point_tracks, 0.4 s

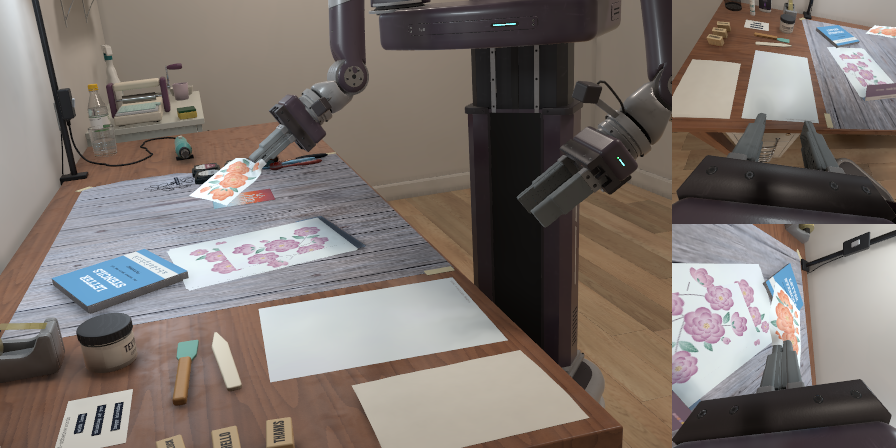R -139 -118 1247, -72 68 -11, -60 -70 -39, 1. L 264 -23 907, -75 64 17, -6 -32 94, 50. Camera 429, -10 -94 -32
0: (306.1, 113.4, 1.260)
1: (261.6, 162.0, 1.251)
2: (253.9, 153.3, 1.243)
10: (611.1, 145.1, 0.886)
11: (527.8, 197.9, 0.939)
12: (545.5, 213.7, 0.874)

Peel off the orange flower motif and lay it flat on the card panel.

0: (298.9, 110.0, 1.338)
1: (254.1, 152.7, 1.349)
2: (247.5, 144.7, 1.343)
10: (611.1, 145.2, 0.886)
11: (527.9, 198.1, 0.939)
12: (545.6, 213.9, 0.874)
